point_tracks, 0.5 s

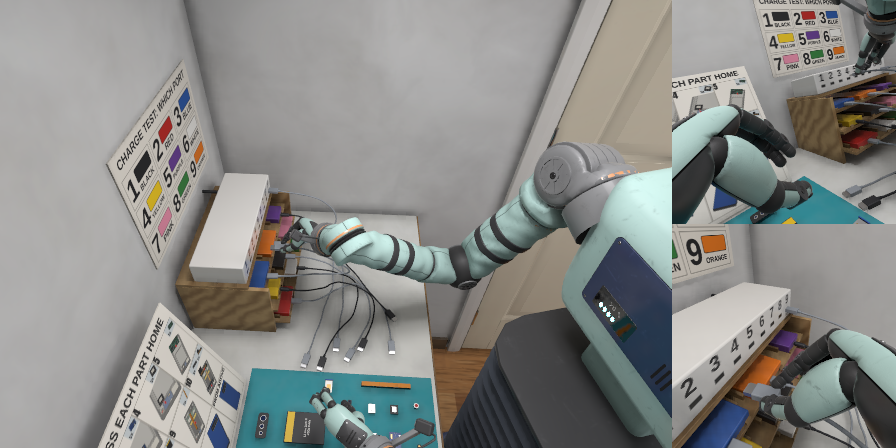R -109 46 898, -69 51 52, 1 -71 71, 4, tips 14 28 105, 14 51 106, 5 38 53. L -1 306 729, -17 -1 99, 84 52 15, 26, tips 13 -20 104, 18 -58 105, 4 -58 105. Base. Camera 875, 0 -70 -71
0: (321.9, 215.5, 0.836)
1: (283.6, 248.4, 0.890)
2: (284.7, 240.2, 0.907)
3: (0.014, 0.028, 0.105)
4: (0.014, 0.051, 0.106)
5: (0.005, 0.038, 0.053)
10: (348.0, 433.8, 0.611)
11: (345.3, 404.9, 0.732)
12: (323.2, 392.9, 0.726)
13: (0.013, -0.020, 0.104)
14: (0.018, -0.058, 0.105)
15: (0.004, -0.058, 0.105)
base: (0.000, 0.000, 0.000)

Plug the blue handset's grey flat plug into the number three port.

0: (308.1, 218.9, 0.843)
1: (271.1, 249.3, 0.901)
2: (272.6, 242.4, 0.915)
3: (0.015, 0.035, 0.103)
4: (0.014, 0.043, 0.103)
10: (348.1, 433.5, 0.611)
11: (345.5, 404.7, 0.733)
12: (323.2, 392.6, 0.726)
14: (0.018, -0.059, 0.105)
